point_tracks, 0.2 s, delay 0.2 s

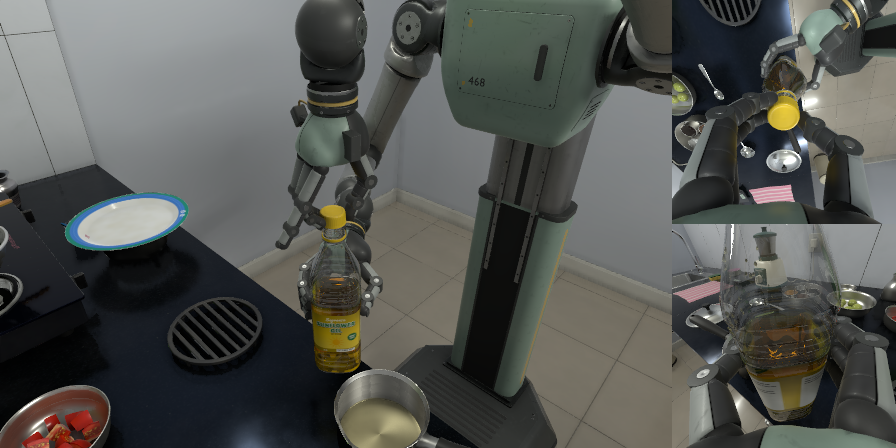R 0 126 689, -15 67 -73, -99 -7 14, 68, tips 0 -44 144, 23 41 146, 0 42 146, -23 42 147. L -1 -13 600, 2 84 55, 87 -28 40, 27, tips 0 22 144, 23 -16 146, 0 -23 145, -23 -87 141. Camera 625, -1 -86 -51
0: (345.1, 248.5, 0.776)
1: (363.1, 305.8, 0.683)
2: (307.5, 300.4, 0.695)
3: (0.000, -0.044, 0.144)
4: (0.023, 0.041, 0.146)
5: (0.000, 0.042, 0.146)
6: (-0.023, 0.042, 0.147)
10: (332.3, 129.6, 0.534)
11: (349.1, 208.8, 0.609)
12: (318.8, 218.1, 0.590)
13: (0.000, 0.022, 0.144)
14: (0.023, -0.016, 0.146)
15: (0.000, -0.023, 0.145)
16: (-0.023, -0.087, 0.141)

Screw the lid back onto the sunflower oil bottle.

0: (345.3, 247.5, 0.776)
1: (358.6, 304.4, 0.684)
2: (312.3, 299.9, 0.694)
3: (0.000, 0.000, 0.130)
4: (0.023, 0.017, 0.142)
5: (0.000, 0.018, 0.142)
6: (-0.023, 0.018, 0.143)
10: (333.2, 130.9, 0.535)
11: (345.1, 211.2, 0.607)
12: (324.6, 217.5, 0.594)
13: (0.000, -0.012, 0.126)
14: (0.023, 0.009, 0.133)
15: (0.000, 0.010, 0.128)
16: (-0.023, -0.088, 0.141)
